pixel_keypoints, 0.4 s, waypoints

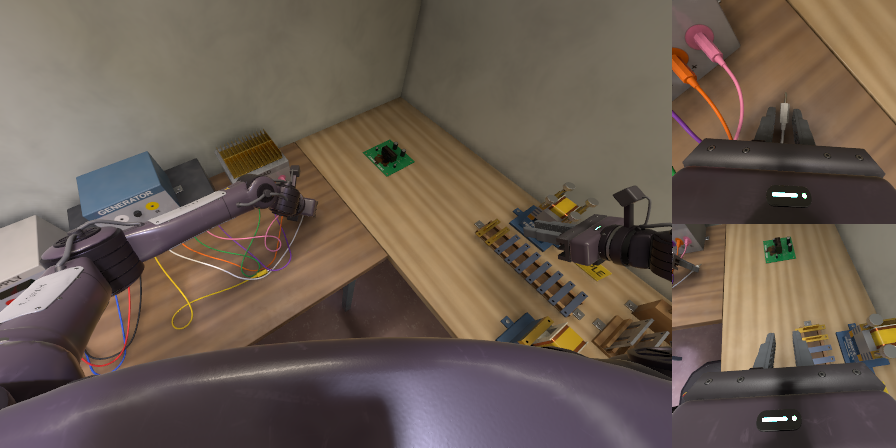R 434 11 566, -34 -17 92, 88 -41 25, 24. L -100 -48 828, 12 4 99, 98 18 -12, 24. Base. Camera 1475, 0 -53 -85

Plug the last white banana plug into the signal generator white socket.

L457469500470477502465475498 B500500500
